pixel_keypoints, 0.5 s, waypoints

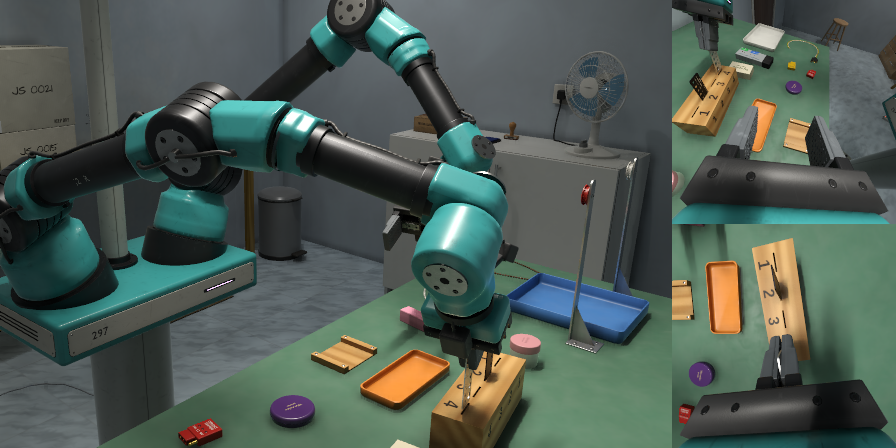R 175 164 851, 23 70 68, 87 17 -47, 1. L 120 29 1100, -46 58 -67, -87 -16 46, 60. Camera 560, 2 -95 -31

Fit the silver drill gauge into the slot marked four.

R624614504627696502640702505 L597465499549518500593532500
